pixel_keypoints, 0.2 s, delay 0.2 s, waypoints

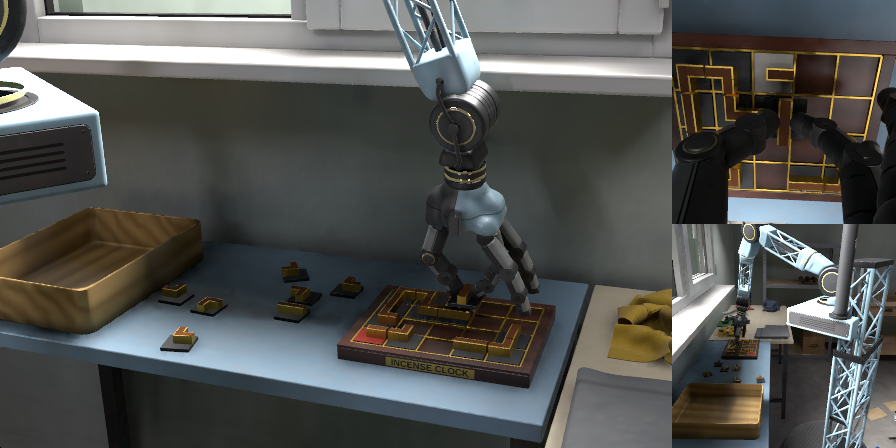R 198 91 1368, 7 87 49, 93 12 -36, 9, tips 0 -16 175, 30 96 176, 0 16 177, -30 94 177. Camera 624, -3 -94 -33

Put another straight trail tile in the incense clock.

R680499474673601474686604476t500508497i500500500m500486494r500500500
